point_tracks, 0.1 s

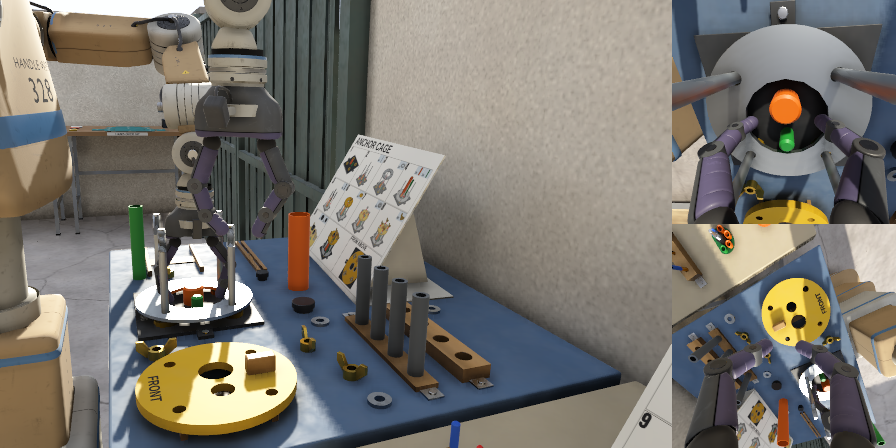R -106 0 592, -3 97 24, -99 -6 12, 26, tips 0 -22 146, 0 21 146. L -239 115 900, -7 97 22, 92 -2 38, 66, tips 0 44 145, 0 -39 148. Base. Camera 367, 3 -97 -24
0: (237.5, 112.0, 0.563)
1: (259.7, 224.3, 0.589)
2: (219.0, 221.8, 0.595)
3: (0.000, -0.022, 0.146)
4: (0.000, 0.021, 0.146)
10: (193.4, 221.8, 0.873)
11: (218.4, 289.7, 0.917)
12: (165.5, 293.3, 0.883)
13: (0.000, 0.044, 0.145)
14: (0.000, -0.039, 0.148)
base: (0.000, 0.000, 0.000)

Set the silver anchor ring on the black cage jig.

0: (237.4, 112.0, 0.563)
1: (259.6, 224.3, 0.589)
2: (218.8, 221.8, 0.595)
10: (192.8, 224.3, 0.874)
11: (235.5, 290.7, 0.929)
12: (146.1, 297.1, 0.873)
13: (0.000, 0.088, 0.134)
14: (0.000, -0.102, 0.127)
